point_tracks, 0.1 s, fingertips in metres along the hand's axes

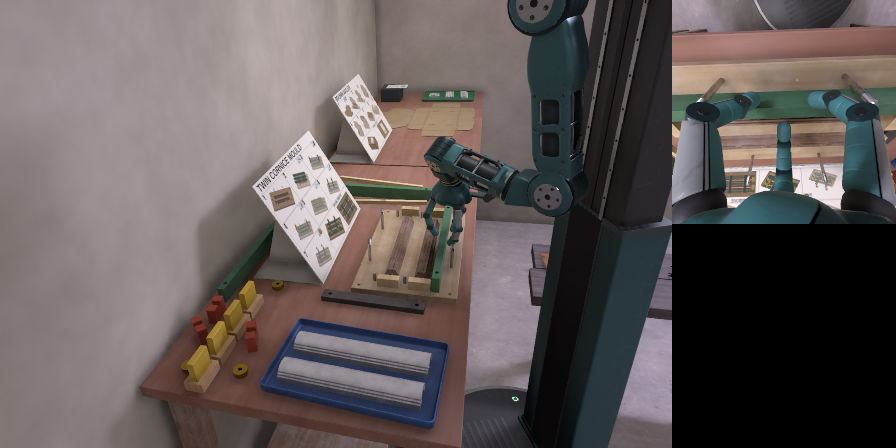R 283 21 1249, -5 87 49, -74 30 -61, 51, tips 0 -40 153, 35 20 152, -18 11 153. Base. Camera 701, -8 -88 -47
0: (451.1, 189.7, 1.190)
1: (451.4, 227.1, 1.270)
2: (435.0, 235.5, 1.227)
3 thumb: (0.000, -0.040, 0.153)
4 index: (0.035, 0.020, 0.152)
5 middle: (-0.018, 0.011, 0.153)
base: (0.000, 0.000, 0.000)

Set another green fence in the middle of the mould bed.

0: (450.9, 182.2, 1.181)
1: (451.8, 220.4, 1.261)
2: (435.2, 228.8, 1.218)
